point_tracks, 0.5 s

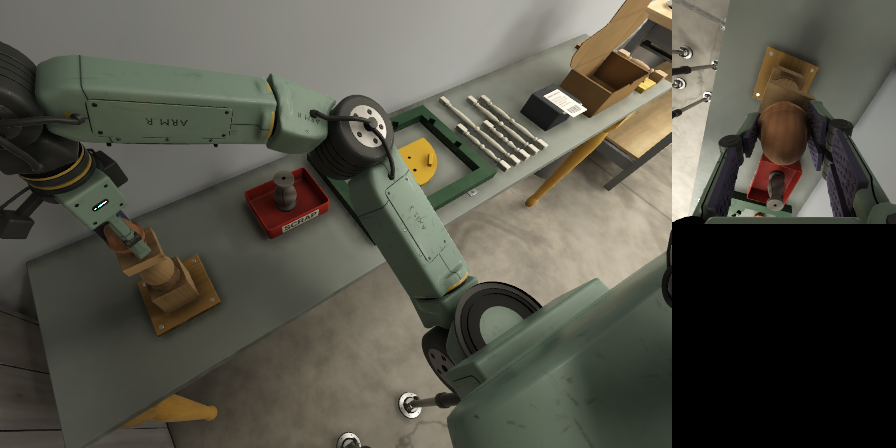R -312 20 483, -8 53 85, -81 -53 25, 47. Base. Camera 690, 8 -53 -85
0: (77.2, 185.8, 0.381)
1: (140.0, 248.6, 0.474)
2: (110.9, 224.2, 0.491)
base: (0.000, 0.000, 0.000)

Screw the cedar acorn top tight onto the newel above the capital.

0: (76.3, 185.8, 0.381)
1: (114.6, 254.6, 0.466)
2: (133.4, 219.0, 0.499)
